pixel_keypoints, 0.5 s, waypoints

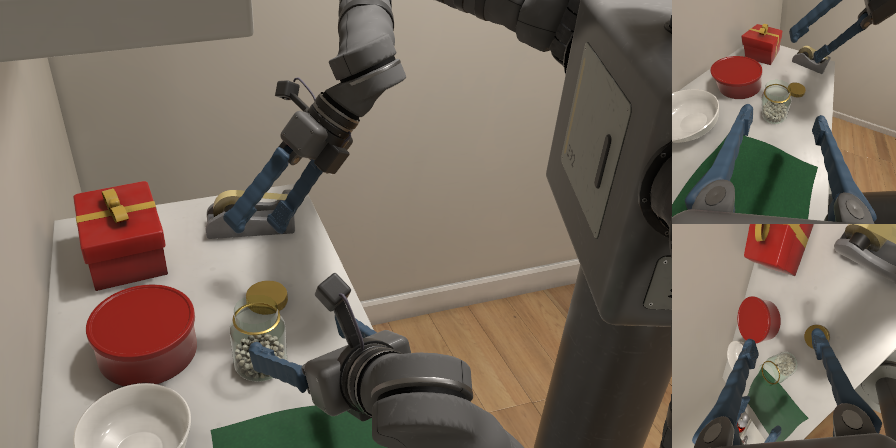R -105 -7 947, -58 76 30, 47 2 88, 86. L -37 136 797, -43 -5 90, 87 -28 40, 95. Camera 687, 0 -82 -57

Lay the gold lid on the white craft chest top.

done
